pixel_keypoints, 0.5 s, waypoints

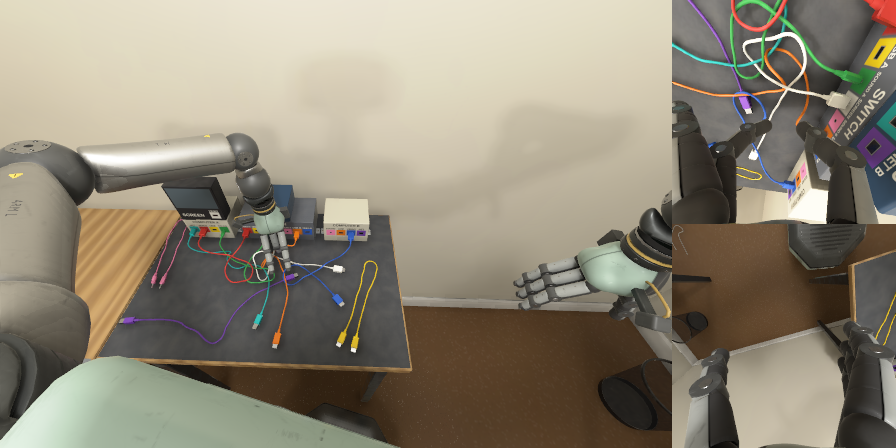R 414 138 447, 0 67 75, -97 -19 17, 126, tips 0 -75 145, 23 74 147, 0 74 147, -23 74 147. L -167 54 759, 10 65 75, -17 -73 66, 27, tips 0 23 145, 23 -100 131, 0 -22 146, -23 -102 130. Base. Camera 701, 0 -67 -75

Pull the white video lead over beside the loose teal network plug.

R791560500i500500500m500500500r500500500 L464507529471537520470553529t500500500i500497497m500500500r500499500 B500500500
